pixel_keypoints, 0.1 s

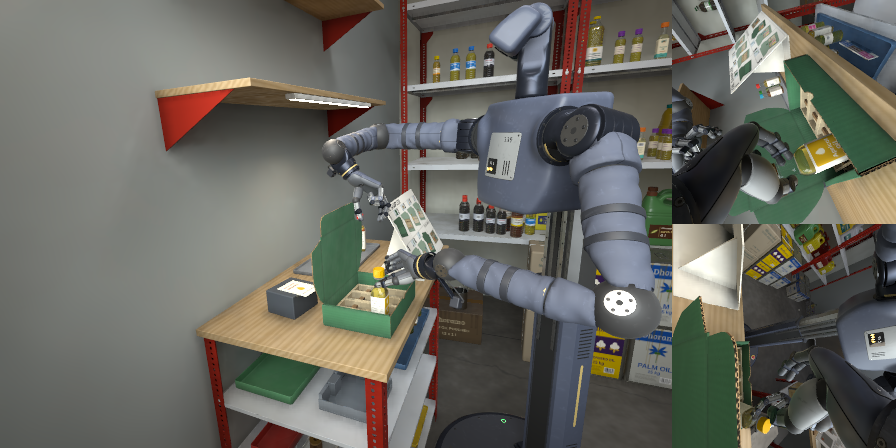R 103 -21 1069, 6 98 -21, 96 0 27, 46, tips 15 16 124, 24 77 125, 6 77 125, -10 40 66, -21 40 59. L 121 154 973, -86 40 33, -24 26 -94, 20, tips 15 -26 124, 24 -62 125, 6 -61 126, -10 -41 66, -21 -39 60. Base. Camera 536, -5 -97 -25

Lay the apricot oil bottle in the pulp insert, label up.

R534427549525481552549479533t500500500i500500500m500500500r500500500l500500500 L585560500542586508544581491t502479494i498509497m499507496r500500498l501500498 B500500500
